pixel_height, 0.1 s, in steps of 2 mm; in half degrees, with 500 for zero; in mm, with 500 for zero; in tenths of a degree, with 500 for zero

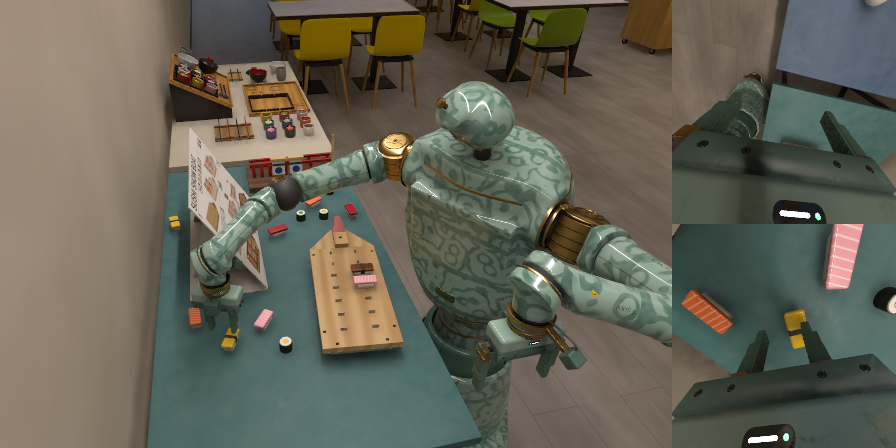R -265 902 857, 1 100 0, 99 -1 -17, 46. L 303 682 542, 0 100 0, -97 0 -24, 110. Base. Camera 1713, 1 57 82, 100 -1 0

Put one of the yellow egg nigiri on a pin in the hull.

R223325407500500500500 L510374515 B500500500
